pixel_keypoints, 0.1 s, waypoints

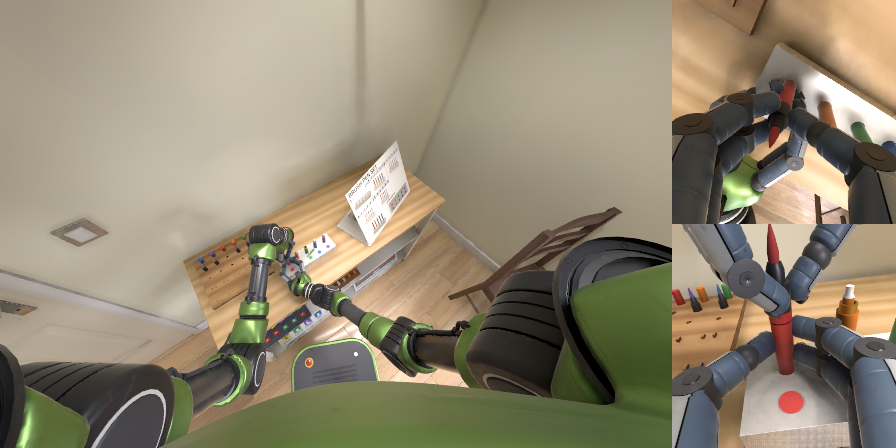R -200 160 936, -53 -65 55, 85 -44 29, 8, tips 0 -13 145, 12 12 146, -12 12 146. L -200 130 904, -8 63 77, 49 -65 58, 4, tips 0 11 144, 12 -11 146, -12 -10 146. Base. Camera 939, 0 -54 -84

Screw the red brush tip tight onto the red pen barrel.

R464590499450557501453554497t500523489i500480491m500480491 L449524494452546493449548505t500494498i500506498m500506498 B500500500
